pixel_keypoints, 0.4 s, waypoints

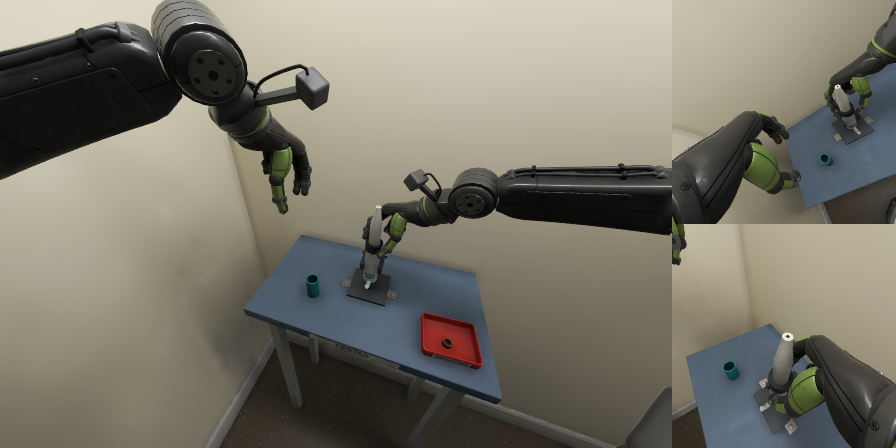R 89 45 512, -47 80 38, -27 -54 80, 48, tips 15 15 124, 24 78 125, 6 78 126, -10 40 64, -21 39 59. L -77 -49 395, 1 82 57, -29 54 -79, 52, tips 15 -13 124, 23 -80 125, 6 -80 125, -10 -40 66, -21 -39 59. Base. Camera 485, 0 -82 -57

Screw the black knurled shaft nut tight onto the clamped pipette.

R559454546549537521528519487t500500500i500500500m500501500r500500502l501500500 L447348500446473494465444505t500500500i500500500m500500500r500500500l500500500 B500500500
